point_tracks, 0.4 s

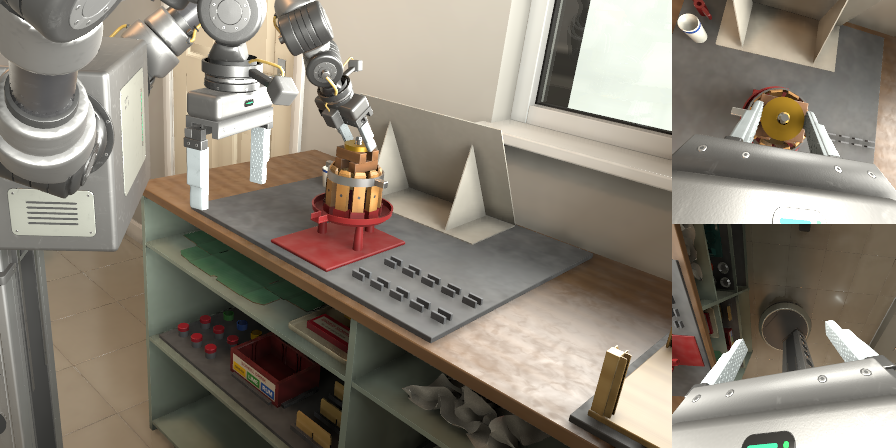R -130 -48 809, -8 92 38, -47 30 -83, 110. L 48 -176 1386, 35 63 69, 69 32 -64, 57. Base. Camera 598, 8 -92 -38
0: (231.0, 87.0, 0.764)
1: (259.1, 171.7, 0.863)
2: (195.5, 198.5, 0.755)
10: (338.0, 96.6, 1.303)
11: (371.1, 144.3, 1.361)
12: (345.0, 135.5, 1.411)
base: (0.000, 0.000, 0.000)

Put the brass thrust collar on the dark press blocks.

0: (230.9, 87.0, 0.764)
1: (259.1, 171.6, 0.863)
2: (195.5, 198.4, 0.755)
10: (338.1, 96.7, 1.303)
11: (373.8, 145.2, 1.356)
12: (342.6, 134.7, 1.416)
base: (0.000, 0.000, -0.001)
